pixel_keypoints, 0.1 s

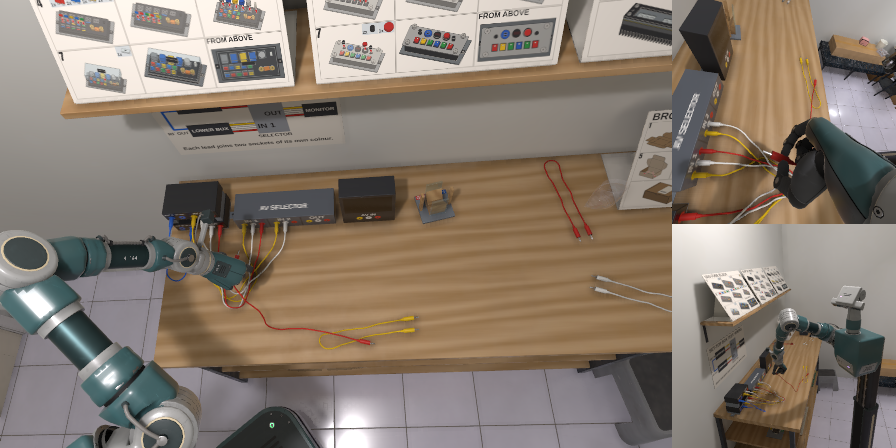R -262 105 1192, -10 4 99, 90 42 7, 0, tips 17 35 106, 20 56 108, 7 45 63, -10 43 56, -22 42 51. Base. Camera 1276, -10 -41 -91

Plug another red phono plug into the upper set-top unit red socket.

R386541544382541535392545539t502512494i501489493m500500501r500500500l501500501 B500500500
